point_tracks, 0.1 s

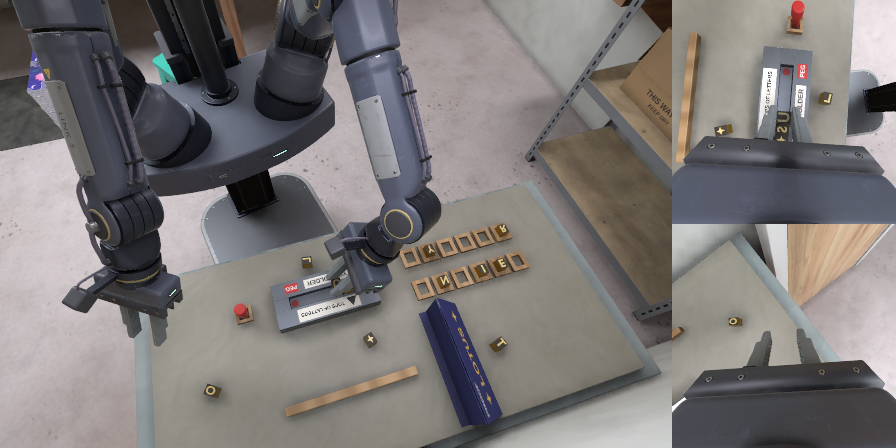R -306 176 594, -14 85 51, -96 -25 14, 36. L 0 107 671, -47 54 69, -29 -84 46, 20. Base. Camera 723, 0 -48 -88
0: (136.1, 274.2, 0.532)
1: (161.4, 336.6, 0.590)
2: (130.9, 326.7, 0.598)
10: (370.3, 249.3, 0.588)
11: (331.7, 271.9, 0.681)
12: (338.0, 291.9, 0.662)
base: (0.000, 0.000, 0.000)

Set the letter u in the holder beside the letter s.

0: (136.1, 274.4, 0.532)
1: (161.5, 336.9, 0.590)
2: (130.9, 326.9, 0.598)
10: (369.2, 252.2, 0.600)
11: (332.9, 278.9, 0.687)
12: (336.0, 288.7, 0.678)
